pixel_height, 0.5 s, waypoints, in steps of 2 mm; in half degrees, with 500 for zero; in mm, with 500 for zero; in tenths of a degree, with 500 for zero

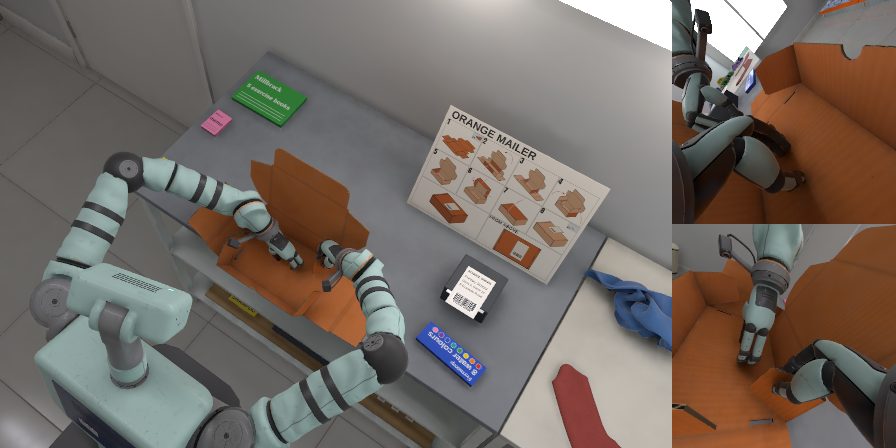R -16 1426 679, -27 96 2, -36 -12 92, 0, tips 11 36 104, 17 45 106, 3 45 104. L -109 1465 701, 2 100 5, -86 -1 51, 31, tips 13 -17 104, 18 -61 105, 3 -60 105. Base. Camera 2300, 1 87 48, 100 -1 0

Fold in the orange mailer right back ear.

R319265428499506504500t507529484i499478488m501490495 L284262411499500499502t499502501i500502501m500500500 B500500500
